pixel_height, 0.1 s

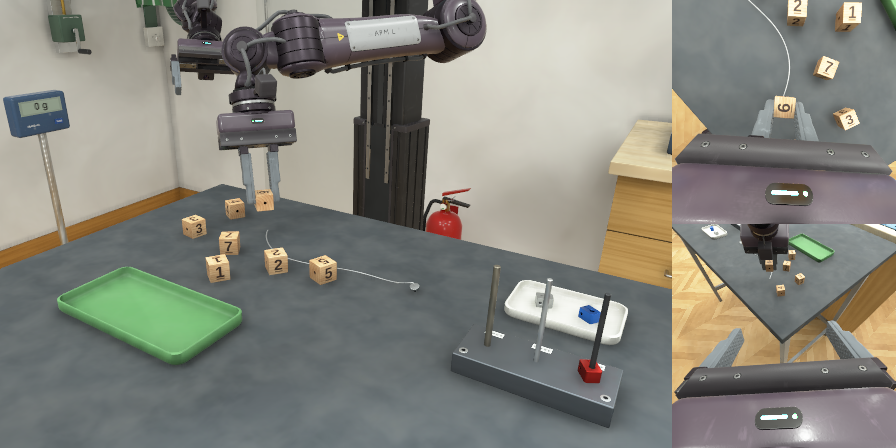R -238 168 1069, 22 52 -82, -94 -10 -31, 110. L -109 278 776, 10 93 -35, -96 0 -28, 24. Camera 334, 0 39 92, 100 0 0

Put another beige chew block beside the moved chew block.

R210088166 L242185054500489500476
